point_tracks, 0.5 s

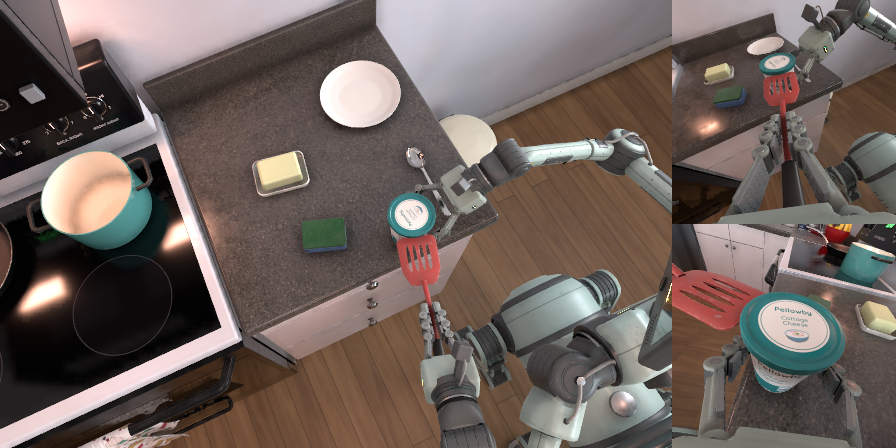R 151 4 1012, -77 53 36, -41 -84 37, 80. L 173 162 867, -5 -60 80, 99 -14 -5, 8. Camera 1007, -7 -37 -93
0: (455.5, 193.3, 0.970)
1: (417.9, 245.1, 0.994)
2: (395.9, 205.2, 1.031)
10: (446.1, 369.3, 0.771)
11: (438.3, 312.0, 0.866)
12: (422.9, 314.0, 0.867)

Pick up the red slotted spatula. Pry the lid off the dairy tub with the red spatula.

0: (455.7, 194.3, 0.969)
1: (417.7, 245.4, 0.994)
2: (396.3, 206.8, 1.029)
10: (445.0, 375.8, 0.786)
11: (436.0, 311.9, 0.866)
12: (424.7, 313.4, 0.867)
